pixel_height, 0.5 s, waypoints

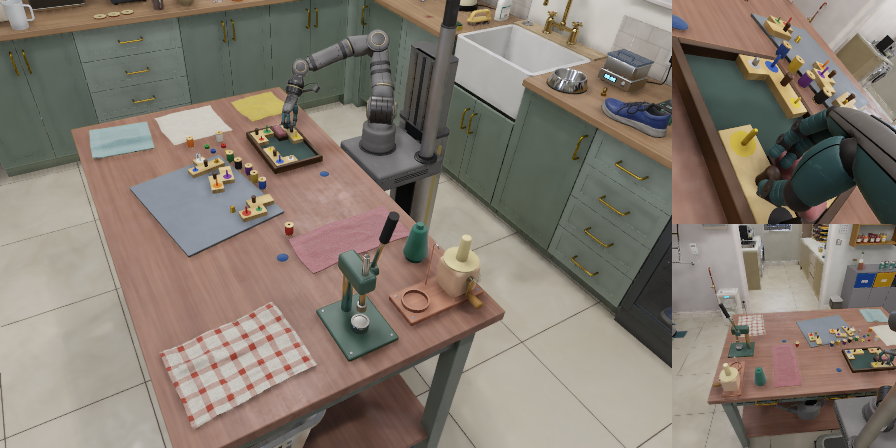R -136 1024 1778, 8 99 -9, -53 -3 -85, 22, tips 13 22 104, 21 56 105, 5 56 105. Base. Camera 1084, 2 65 76, 100 -4 0

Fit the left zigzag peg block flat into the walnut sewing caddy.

R284129088502517500502t500499500i499502500m500501500 B500500500
